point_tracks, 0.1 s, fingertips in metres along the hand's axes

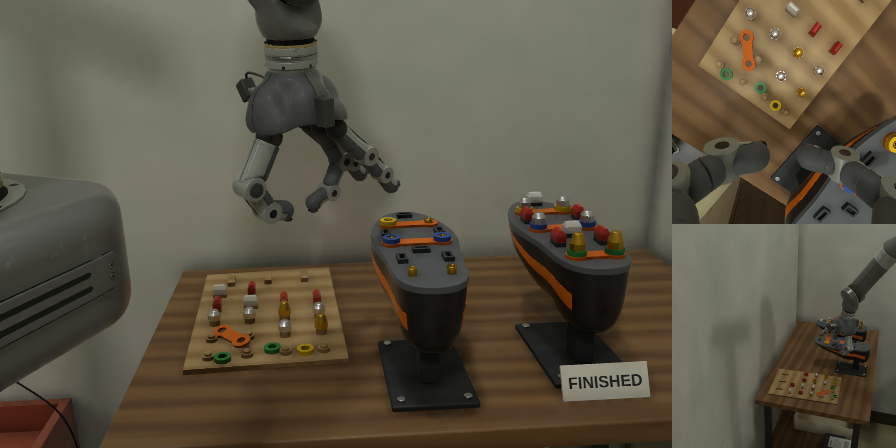R -44 -14 817, 3 91 42, 77 -29 57, 22, tips 0 -24 158, 30 124 157, 0 22 160, -30 124 157. Base. Camera 427, -3 -95 -30
0: (293.6, 115.1, 0.767)
1: (284.9, 216.0, 0.805)
2: (312.6, 206.4, 0.829)
3 thumb: (0.000, -0.024, 0.158)
4 index: (0.030, 0.124, 0.157)
5 middle: (0.000, 0.022, 0.160)
6 ring: (-0.030, 0.124, 0.157)
base: (0.000, 0.000, 0.000)

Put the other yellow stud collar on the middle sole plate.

0: (300.3, 149.5, 0.780)
1: (290.0, 248.7, 0.812)
2: (307.2, 236.0, 0.847)
4 index: (0.030, 0.123, 0.158)
5 middle: (0.000, 0.021, 0.160)
6 ring: (-0.030, 0.124, 0.158)
